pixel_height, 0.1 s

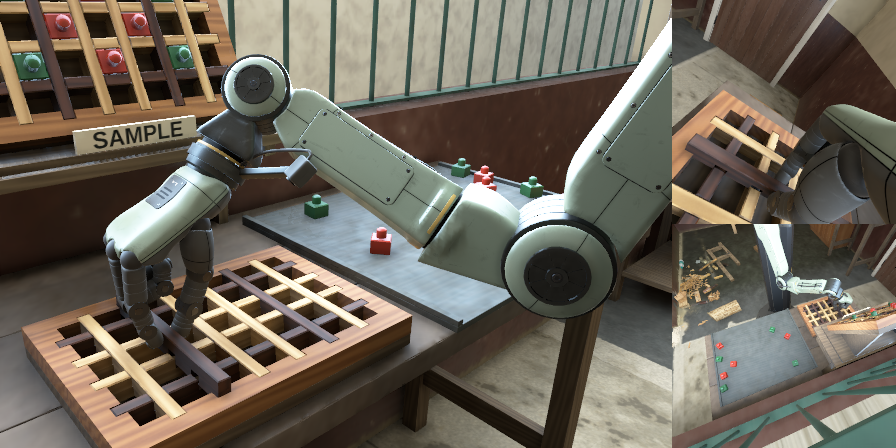R -168 336 534, -2 100 -3, -79 -3 -61, 1, tips 19 42 149, 21 70 151, 8 53 78, -14 50 69. Base. Camera 393, 1 37 93, 100 -3 0

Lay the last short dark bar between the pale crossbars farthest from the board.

R165325059500500500499t503507499i501492498m500500500r500499500
